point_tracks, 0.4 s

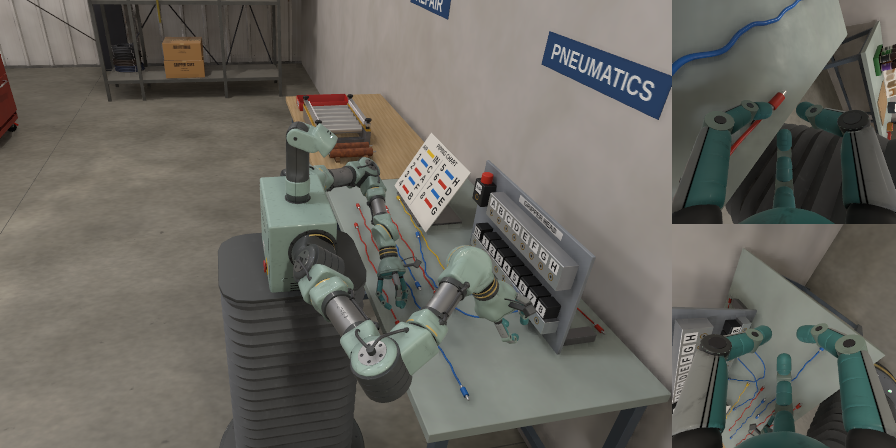R 402 231 1151, 57 62 54, -79 59 17, 32, tips 0 -24 147, 21 12 146, -21 12 147. L 191 254 1613, 12 94 -31, 14 -33 -93, 31, tips 0 24 146, 20 -12 147, -20 -11 146. Base. Camera 1112, 4 -85 -52
0: (491.0, 296.2, 1.086)
1: (522.4, 318.7, 1.146)
2: (502.9, 331.4, 1.155)
3: (0.000, -0.024, 0.147)
4: (0.021, 0.012, 0.146)
5: (-0.021, 0.012, 0.147)
10: (389.5, 266.4, 1.651)
11: (397.2, 301.5, 1.590)
12: (393.3, 304.5, 1.637)
13: (0.000, 0.024, 0.146)
14: (0.020, -0.012, 0.147)
15: (-0.020, -0.011, 0.146)
base: (0.000, 0.000, 0.000)

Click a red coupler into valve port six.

0: (491.0, 296.3, 1.086)
1: (522.4, 318.8, 1.146)
2: (503.0, 331.4, 1.155)
10: (390.8, 272.8, 1.640)
11: (398.8, 308.6, 1.579)
12: (394.7, 311.2, 1.626)
13: (0.000, 0.023, 0.146)
15: (-0.020, -0.011, 0.147)
